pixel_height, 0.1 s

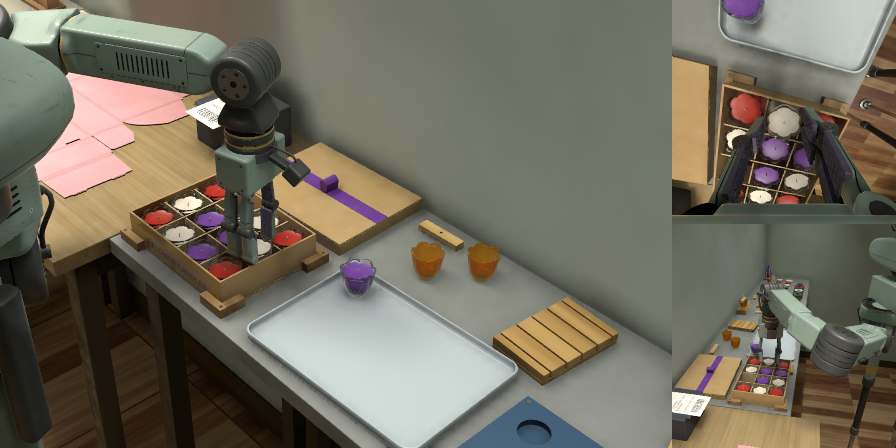R -106 809 1122, 1 100 0, -55 0 -84, 45. Base. Camera 877, 0 58 82, 100 0 0

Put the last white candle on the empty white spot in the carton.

R255235068500500500498 B500500500
